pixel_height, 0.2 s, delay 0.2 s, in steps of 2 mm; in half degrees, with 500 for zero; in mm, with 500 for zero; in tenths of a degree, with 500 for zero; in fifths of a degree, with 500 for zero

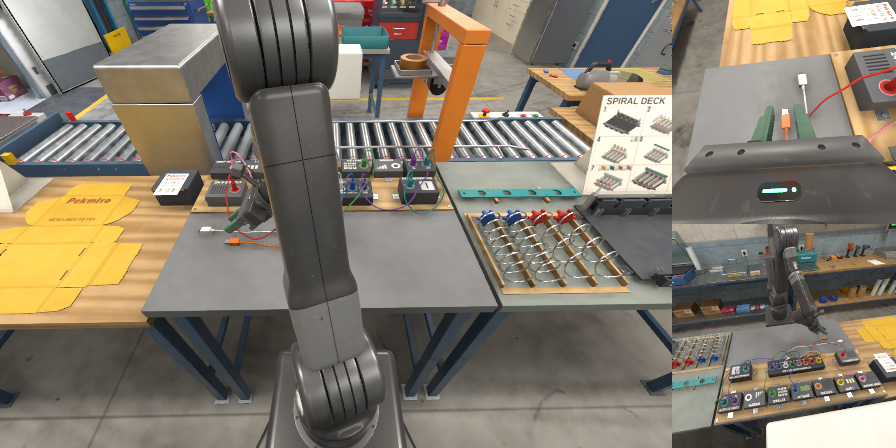R -268 522 525, -76 65 1, 1 0 100, 28. Base. Head 0 45. Camera 1452, 0 71 71, 100 0 0

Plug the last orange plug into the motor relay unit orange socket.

R233230451500500502500 B500500500
